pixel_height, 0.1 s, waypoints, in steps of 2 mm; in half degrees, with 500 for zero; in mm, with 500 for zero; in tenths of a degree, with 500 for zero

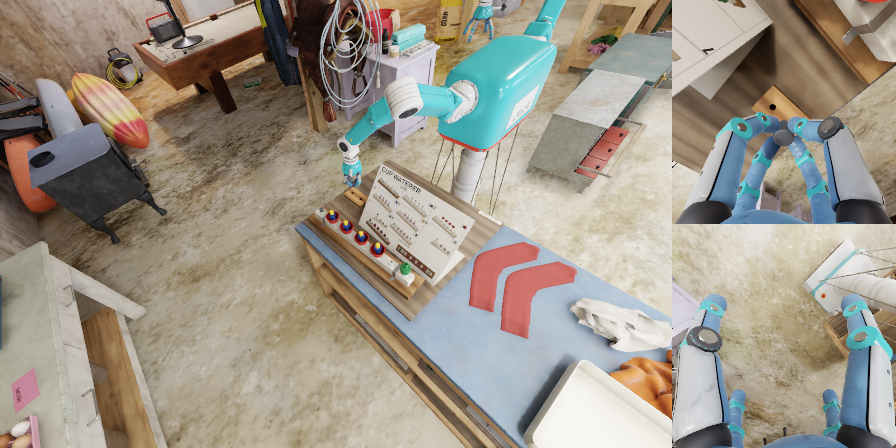R 638 613 1627, -2 100 0, -75 -1 -66, 126, tips 0 -73 123, 72 0 123, 0 72 123, -72 0 123. L -42 854 903, -1 100 1, -77 0 -64, 16, tips 0 15 123, 15 0 123, 0 -15 123, -14 0 123. Base. Camera 1849, -11 78 62, 99 14 0

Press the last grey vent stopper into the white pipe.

R477034618500501500500t500500500i500500500m500500500r500500500 L344186511500506500486t500496498i493500497m500506497r506500497 B500500500
